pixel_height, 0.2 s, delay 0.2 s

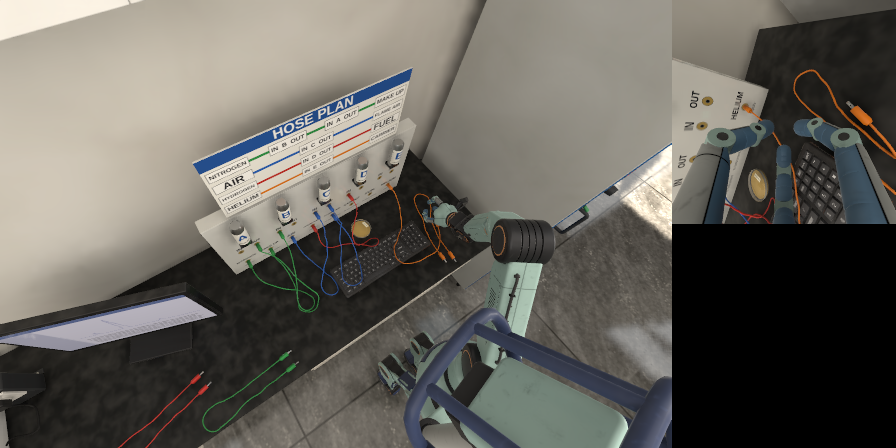R 404 1076 642, -24 65 72, 20 76 -62, 28, tips 0 -22 147, 19 11 146, -19 11 147. Base. Camera 1216, 1 89 46, 100 -1 0

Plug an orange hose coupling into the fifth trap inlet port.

R445222092500519500501t500500500i500500500m500500500 B500500500
